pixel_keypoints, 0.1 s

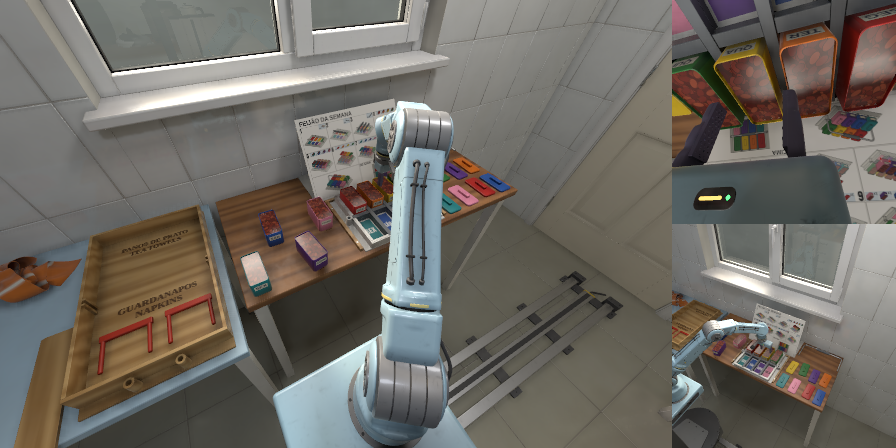R 159 -147 909, -2 69 72, -89 33 -33, 64. Base. Camera 661, 0 -69 -72

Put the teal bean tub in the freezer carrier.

R538397471544439473523449472 B500500500
